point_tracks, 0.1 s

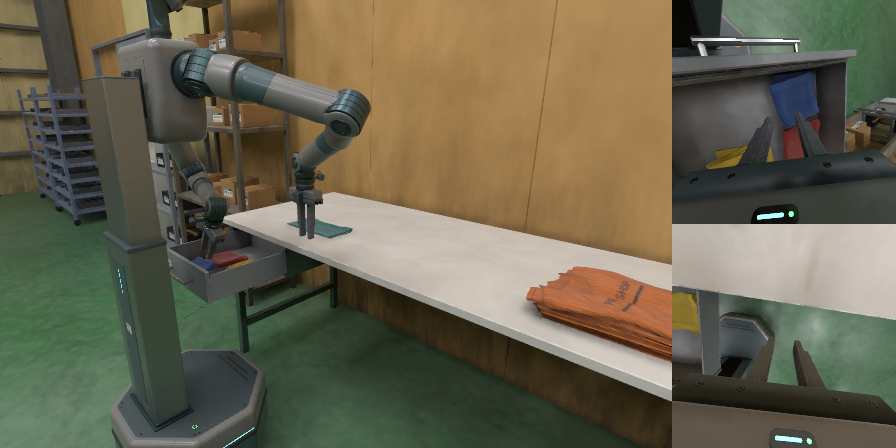R -105 36 1418, 1 96 29, 70 20 -68, 34. L -543 117 1663, -35 71 61, -61 -67 43, 42. Base. Camera 1356, -1 -96 -30
0: (304.7, 200.5, 1.382)
1: (300.7, 231.4, 1.436)
2: (310.7, 234.8, 1.399)
10: (210.2, 231.1, 1.589)
11: (202.2, 245.8, 1.676)
12: (209.1, 256.2, 1.650)
base: (0.000, 0.000, 0.000)

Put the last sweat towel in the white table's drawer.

0: (304.7, 200.5, 1.383)
1: (300.8, 231.4, 1.436)
2: (310.7, 234.8, 1.399)
10: (213.7, 217.2, 1.574)
11: (206.9, 236.0, 1.656)
12: (214.5, 245.2, 1.623)
